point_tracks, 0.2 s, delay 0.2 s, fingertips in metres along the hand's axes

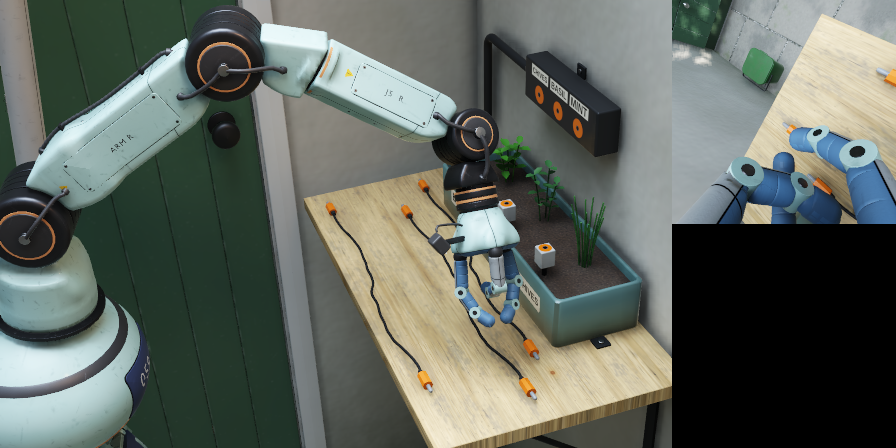R 226 127 1357, 19 98 0, -16 3 99, 22, tips 0 29 102, 12 7 147, -12 7 147. Camera 985, -8 -84 -54
0: (481.4, 229.3, 1.358)
1: (502.4, 315.0, 1.337)
2: (492.7, 313.3, 1.378)
3 thumb: (0.000, 0.029, 0.102)
4 index: (0.012, 0.007, 0.147)
5 middle: (-0.012, 0.007, 0.147)

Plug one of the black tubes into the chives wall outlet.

0: (491.4, 261.5, 1.385)
1: (517.9, 344.5, 1.362)
2: (506.4, 343.3, 1.402)
3 thumb: (0.000, 0.028, 0.102)
4 index: (0.012, 0.006, 0.146)
5 middle: (-0.012, 0.006, 0.146)
